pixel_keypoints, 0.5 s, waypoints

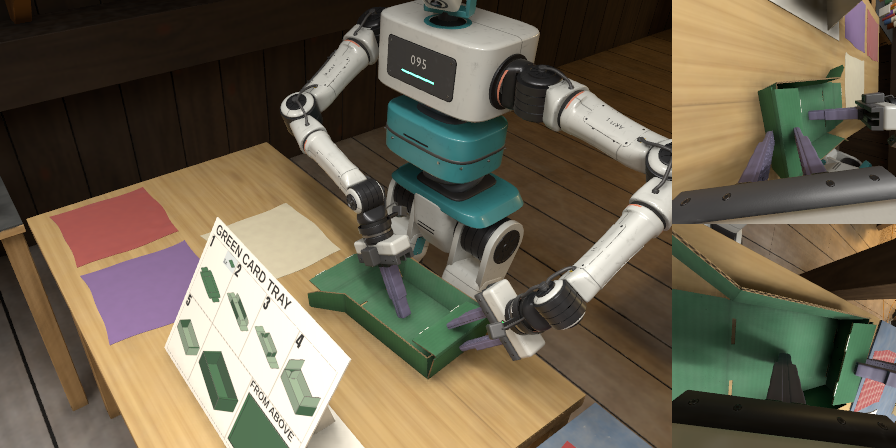R 142 184 1276, 32 93 20, 56 -2 -83, 0. L 240 211 1156, -42 33 85, -50 -86 9, 37. Base. Camera 920, 0 -81 -59

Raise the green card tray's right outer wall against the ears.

R550557507562633511571634507 L654631509613647509629680503 B500500500
